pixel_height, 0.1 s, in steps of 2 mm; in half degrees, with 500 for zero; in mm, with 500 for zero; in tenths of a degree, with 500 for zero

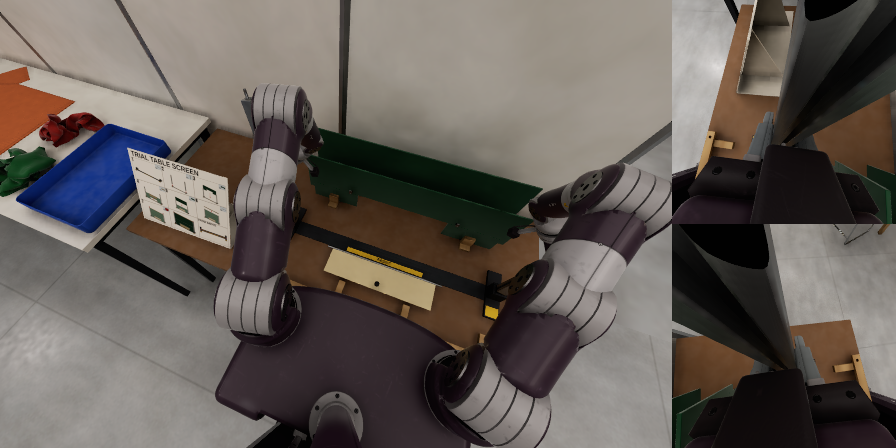R 621 684 267, 54 77 -35, -34 -17 -92, 31. L -215 684 596, -63 77 12, 38 17 91, 30. Base. Camera 1689, 0 87 50, 100 0 0

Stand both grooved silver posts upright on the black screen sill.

R559263503501500495490 L273173503503500502470 B500500500
